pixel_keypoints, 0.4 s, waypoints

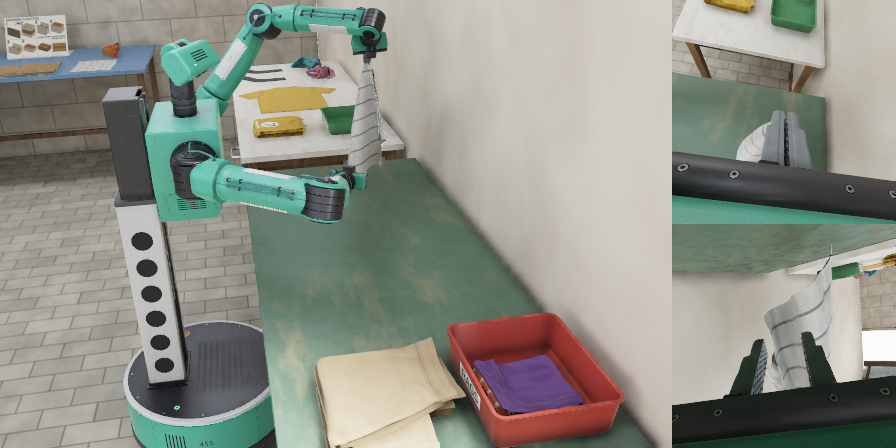R 73 -164 2161, 33 -23 92, -94 -12 31, 36. L 103 -555 2166, -3 27 96, 99 -14 7, 2. Base. Camera 968, -3 -89 -45

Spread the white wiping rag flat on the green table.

R523436494536427499521425495 L528224500531253499527253500
